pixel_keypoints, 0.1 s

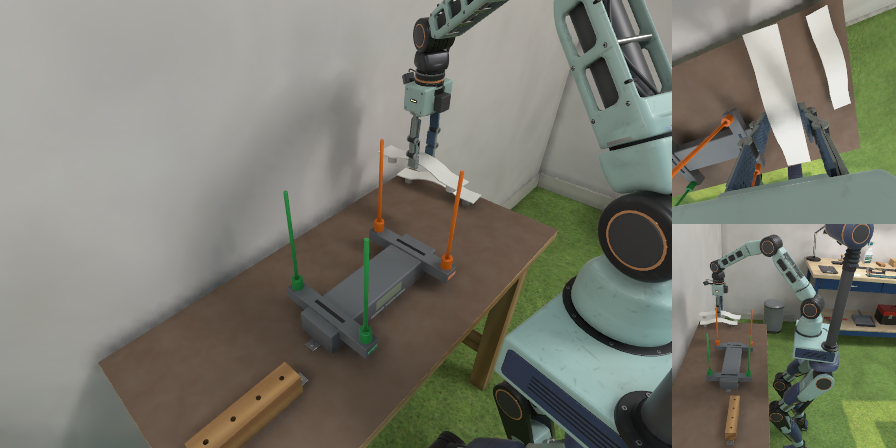R 211 -169 1032, 4 79 61, 76 -42 50, 49. Base. Camera 704, -4 -79 -62

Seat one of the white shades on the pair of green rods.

R588305446574386451591373449 B500500500
